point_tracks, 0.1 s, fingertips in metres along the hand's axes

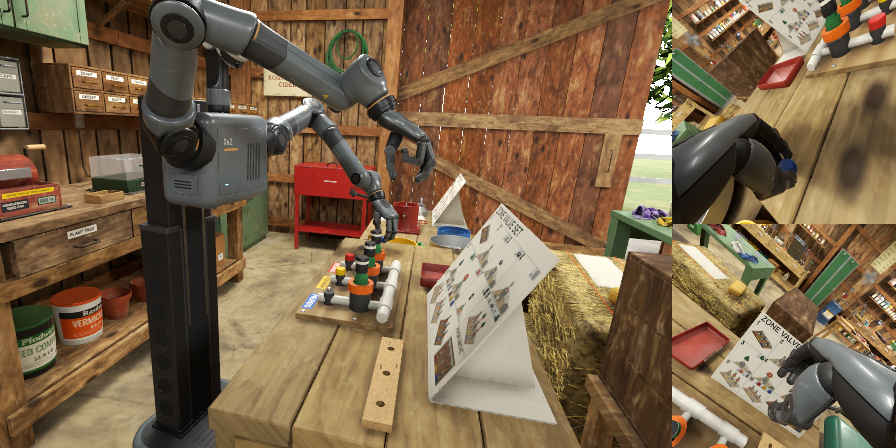R 153 -107 839, -4 97 24, 98 9 -20, 37, tips 17 20 124, 26 74 125, 6 74 124, -13 41 66. L 175 46 1428, -5 97 26, -66 -22 71, 17, tips 17 -31 123, 25 -63 124, 6 -64 125, -13 -40 62. Base. Camera 431, 4 -97 -25
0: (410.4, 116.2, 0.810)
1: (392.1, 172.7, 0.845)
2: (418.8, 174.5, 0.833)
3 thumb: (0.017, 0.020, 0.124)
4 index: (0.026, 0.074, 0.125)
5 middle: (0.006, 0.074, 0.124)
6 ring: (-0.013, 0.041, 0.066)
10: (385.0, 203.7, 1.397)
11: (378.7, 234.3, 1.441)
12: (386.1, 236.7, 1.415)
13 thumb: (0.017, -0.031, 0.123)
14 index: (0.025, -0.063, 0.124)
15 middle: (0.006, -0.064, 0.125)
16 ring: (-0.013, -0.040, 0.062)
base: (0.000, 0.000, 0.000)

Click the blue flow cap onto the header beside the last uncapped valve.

0: (410.2, 116.2, 0.809)
1: (391.8, 172.6, 0.844)
2: (418.6, 174.4, 0.833)
5 middle: (0.006, 0.073, 0.125)
10: (386.1, 191.0, 1.382)
11: (381.3, 222.8, 1.421)
12: (385.7, 224.1, 1.405)
13 thumb: (0.019, -0.051, 0.116)
14 index: (0.024, -0.053, 0.121)
15 middle: (0.006, -0.052, 0.120)
16 ring: (-0.013, -0.040, 0.059)
